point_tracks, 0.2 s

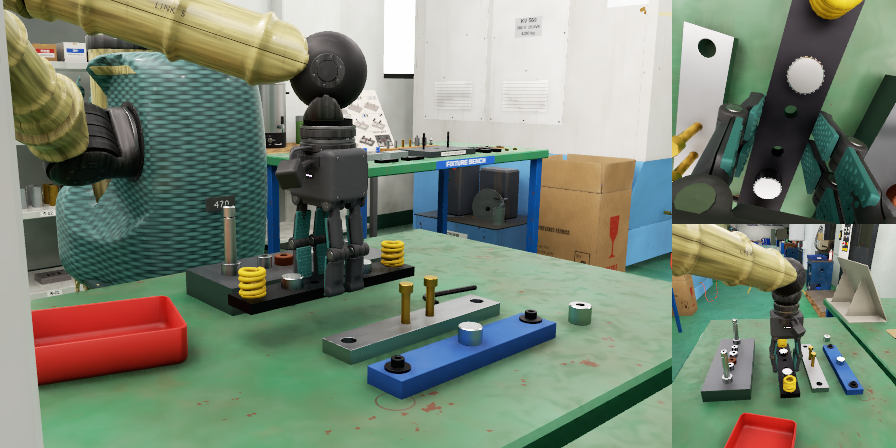R -9 57 803, 0 98 20, -64 -15 75, 46. Base. Camera 1125, 0 -98 -19
0: (327.0, 170.2, 0.780)
1: (345.1, 277.9, 0.779)
2: (309.8, 266.4, 0.828)
base: (0.000, 0.000, 0.000)

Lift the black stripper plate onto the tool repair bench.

0: (326.6, 189.5, 0.785)
1: (342.2, 295.7, 0.786)
2: (312.3, 285.2, 0.828)
